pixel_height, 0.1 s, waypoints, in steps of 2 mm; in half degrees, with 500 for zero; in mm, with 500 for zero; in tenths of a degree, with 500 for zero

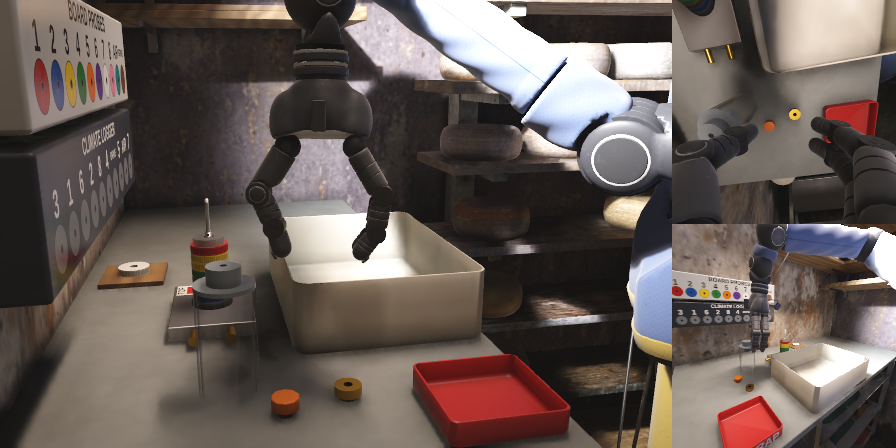R -18 185 665, -1 100 -9, 100 0 -3, 68, tips 0 -45 177, 15 45 178, -15 45 178. Base. Camera 1222, 0 24 97, 100 1 0

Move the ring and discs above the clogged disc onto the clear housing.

R308219528498520500501t500500500i500500500m500500500 B500500500
